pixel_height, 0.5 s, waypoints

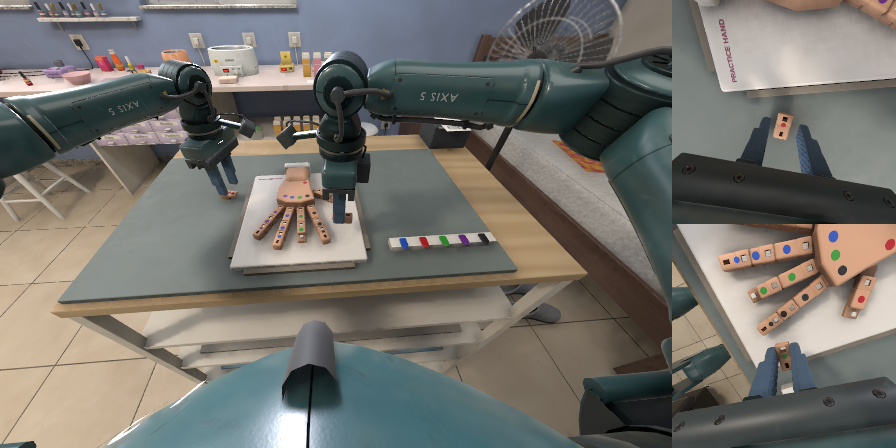R 6 292 318, -1 100 0, 6 0 100, 16. L -253 323 448, 0 100 0, -23 1 -97, 33. Base. Head -4 45. Camera 376, 0 71 70, 100 0 0

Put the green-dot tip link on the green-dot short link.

R314217084500599501484 L226183053500500500500 B500500500 E500500
